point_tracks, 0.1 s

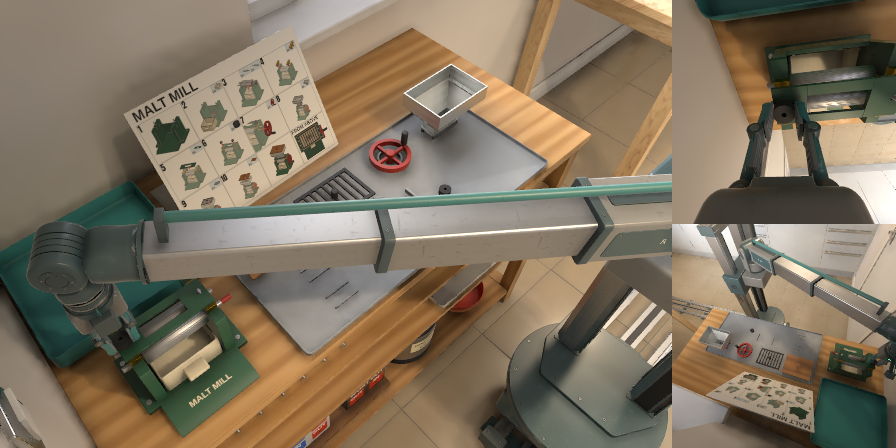R -344 181 881, 1 61 80, 80 -49 36, 27. Base. Camera 970, -1 -61 -79
0: (91.2, 299.1, 0.785)
1: (104.7, 344.8, 0.872)
2: (132.2, 328.4, 0.889)
base: (0.000, 0.000, 0.000)

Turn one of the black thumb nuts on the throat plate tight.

0: (91.0, 299.0, 0.785)
1: (112.1, 336.4, 0.881)
2: (124.7, 336.8, 0.880)
